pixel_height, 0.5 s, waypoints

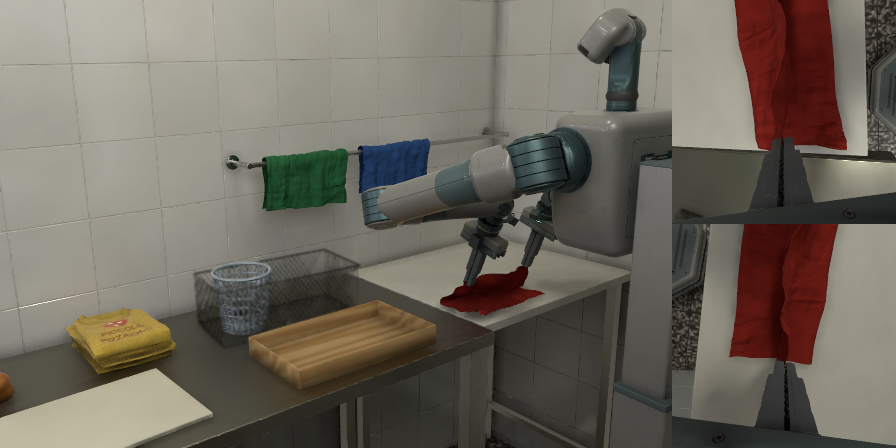R 580 614 1966, -21 94 27, -59 -34 74, 2. L 370 615 1805, -21 94 27, 58 35 -73, 2. Base. Camera 710, -1 24 97, 100 2 0

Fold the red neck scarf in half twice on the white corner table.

R538280046507500507498 L480299047507500506503 B500500500
